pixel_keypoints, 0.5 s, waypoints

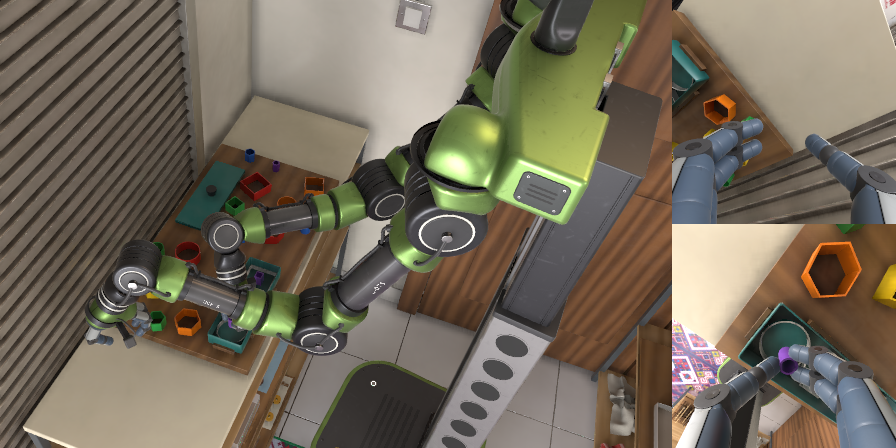R -225 207 1433, -14 62 77, -44 -74 51, 8, tips 0 -12 145, 12 13 146, -12 13 146. L -422 216 1300, -9 50 86, -86 40 -32, 42, tips 0 30 145, 12 -29 147, -12 -29 147. Base. Camera 2162, 11 -65 -75

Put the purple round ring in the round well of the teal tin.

R398609516398656518396646515t500507497i500494497m500494498 L275625500272672499304649501t500501501i500500500m500500500 B500500500
